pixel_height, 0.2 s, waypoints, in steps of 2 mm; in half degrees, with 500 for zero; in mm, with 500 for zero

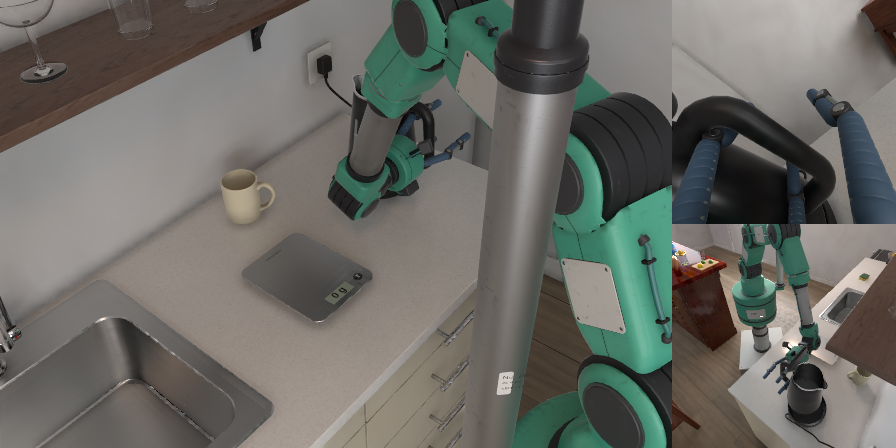R 188 820 1299, 67 0 75, 74 9 -66, 92. Camera 1889, -3 64 77, 100 5 0

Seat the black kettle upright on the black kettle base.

R437123532501498506509
